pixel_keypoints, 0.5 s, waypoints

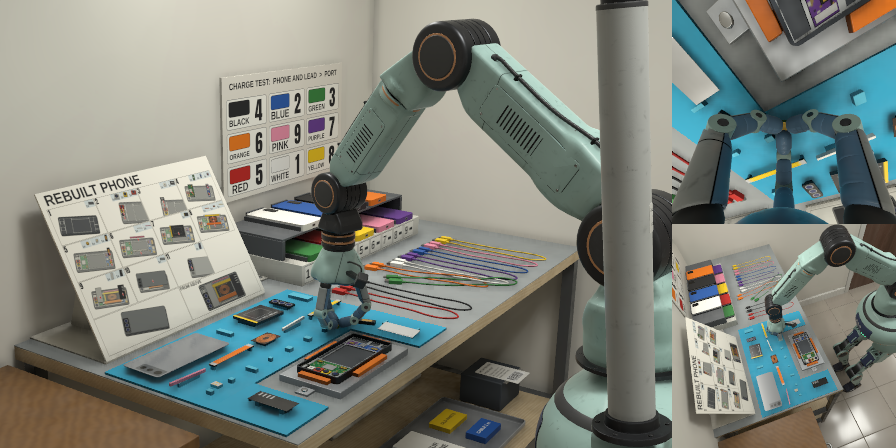R 1 185 1647, -2 96 26, -100 -3 6, 6, tips 0 -10 133, 10 6 133, -10 5 133. Base. Camera 614, 1 -96 -26

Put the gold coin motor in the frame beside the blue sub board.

R503539486511634487500634487t500502498i497498498m503498498
